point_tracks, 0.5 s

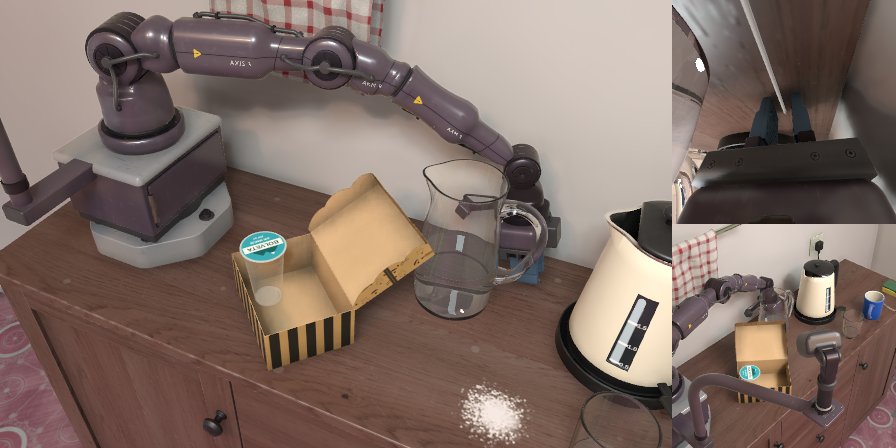R 298 70 910, 22 83 51, 48 -55 68, 20. Camera 1442, 0 -78 -63
0: (522.7, 202.7, 0.848)
1: (523.4, 276.1, 0.896)
2: (530.2, 260.6, 0.924)

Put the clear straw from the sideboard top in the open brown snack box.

0: (523.7, 199.0, 0.844)
1: (525.7, 270.2, 0.896)
2: (530.1, 260.2, 0.914)
